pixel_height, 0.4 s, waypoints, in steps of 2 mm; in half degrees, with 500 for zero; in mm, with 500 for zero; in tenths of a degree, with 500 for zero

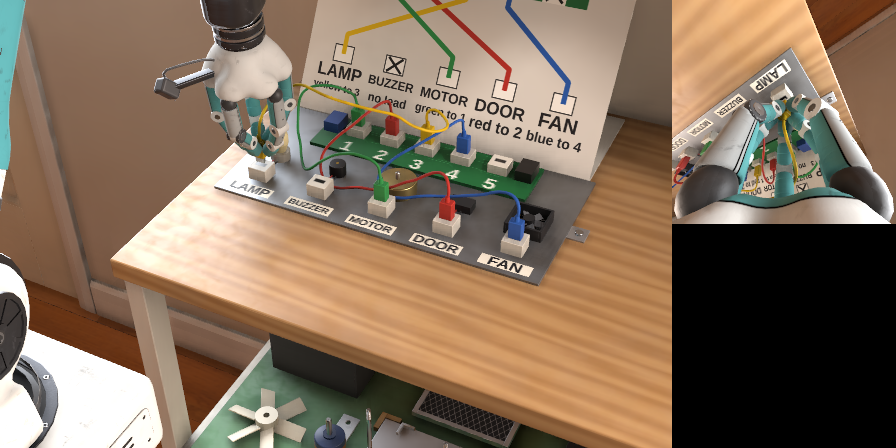R -125 701 1061, 5 99 10, 45 -11 89, 8, tips 0 -11 148, 16 -4 150, 6 11 147, -6 10 147, -16 -4 150. Base. Camera 1583, -3 62 78, 100 4 0

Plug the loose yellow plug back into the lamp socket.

R258141438500500500492t500517490i500500500m494490494r507490493l500500500 B500500500
